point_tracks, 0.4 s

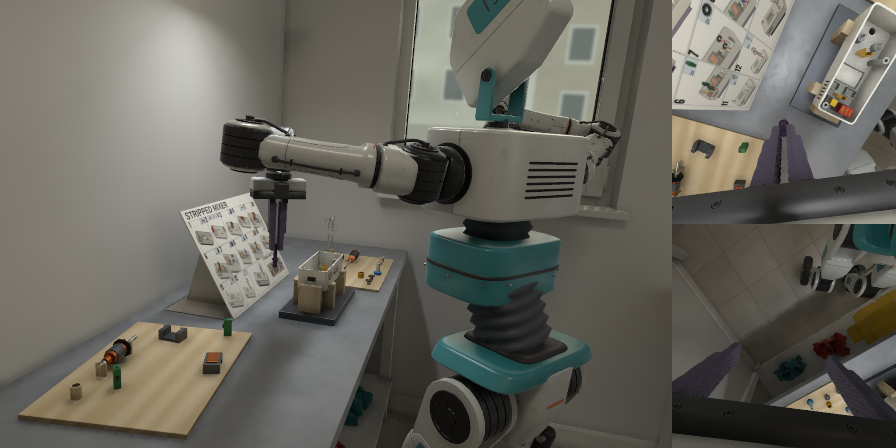R 446 -73 1411, -6 98 20, -82 6 -57, 128. L -149 52 1169, -6 98 19, 94 -1 34, 9. Base. Camera 486, 6 -98 -20
0: (488.7, 158.5, 1.388)
1: (498.9, 197.9, 1.454)
2: (467.5, 199.6, 1.369)
10: (276.9, 196.1, 1.146)
11: (280.7, 243.9, 1.174)
12: (269.4, 244.1, 1.164)
base: (0.000, 0.000, 0.000)

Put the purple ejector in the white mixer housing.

0: (488.7, 158.4, 1.388)
1: (498.9, 197.9, 1.454)
2: (467.5, 199.5, 1.369)
10: (304.1, 189.6, 1.230)
11: (305.7, 234.5, 1.254)
12: (298.2, 234.2, 1.252)
